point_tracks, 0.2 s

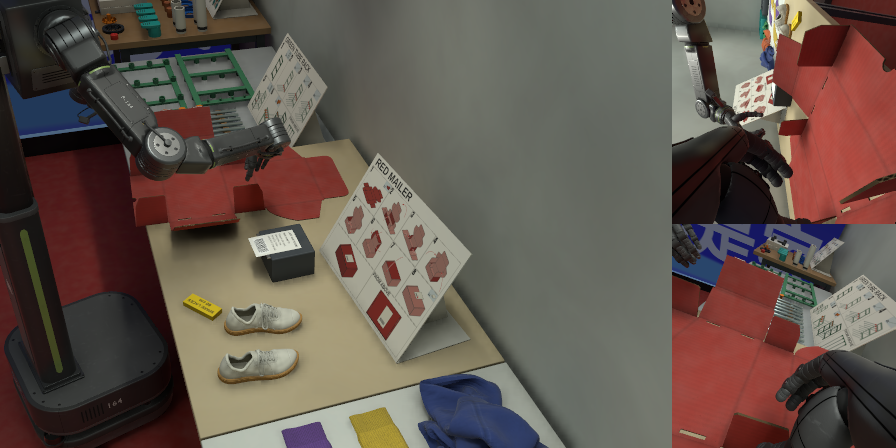R -230 -137 1997, -35 77 53, -6 -59 81, 38, tips 13 14 105, 18 65 105, 3 65 105, -11 65 102, -23 67 92. L -534 -256 2139, 58 39 71, -60 -37 70, 38, tips 13 -14 105, 18 -64 105, 4 -65 106, -11 -65 102, -23 -67 92. Base. Camera 1241, 4 -80 -60
0: (261.1, 132.7, 1.933)
1: (247.1, 176.8, 1.973)
2: (247.8, 164.9, 2.020)
3: (0.013, 0.014, 0.105)
4: (0.018, 0.065, 0.105)
5: (0.003, 0.065, 0.105)
6: (-0.011, 0.065, 0.102)
7: (-0.023, 0.067, 0.092)
10: (111.2, 110.5, 2.054)
11: (140.7, 128.9, 2.160)
12: (149.5, 134.8, 2.119)
13: (0.013, -0.014, 0.105)
14: (0.018, -0.064, 0.105)
15: (0.004, -0.065, 0.106)
16: (-0.011, -0.065, 0.102)
17: (-0.023, -0.067, 0.092)
base: (0.000, 0.000, 0.000)

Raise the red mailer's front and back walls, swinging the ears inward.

0: (268.6, 136.8, 1.976)
1: (255.5, 180.7, 2.012)
2: (252.2, 168.8, 2.057)
4: (0.018, 0.065, 0.106)
7: (-0.023, 0.067, 0.091)
10: (99.5, 115.8, 2.063)
11: (134.5, 130.0, 2.163)
12: (140.5, 137.5, 2.119)
14: (0.018, -0.064, 0.106)
